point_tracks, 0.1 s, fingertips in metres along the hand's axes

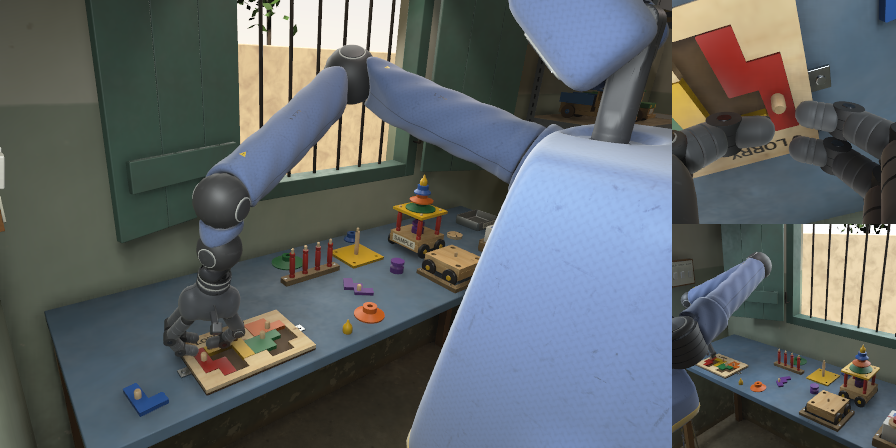R -274 250 913, -28 79 55, -92 -6 -39, 13, tips 0 -19 159, 15 18 161, -15 15 160. Camera 619, 5 -93 -36
0: (208.1, 305.0, 0.847)
1: (208.9, 345.1, 0.920)
2: (192.2, 345.9, 0.907)
3 thumb: (0.000, -0.019, 0.159)
4 index: (0.015, 0.018, 0.161)
5 middle: (-0.015, 0.015, 0.160)

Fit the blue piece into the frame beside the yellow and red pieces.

0: (203.4, 301.9, 0.839)
1: (199.8, 344.4, 0.906)
2: (182.5, 343.7, 0.892)
3 thumb: (0.000, -0.018, 0.159)
5 middle: (-0.015, 0.016, 0.160)
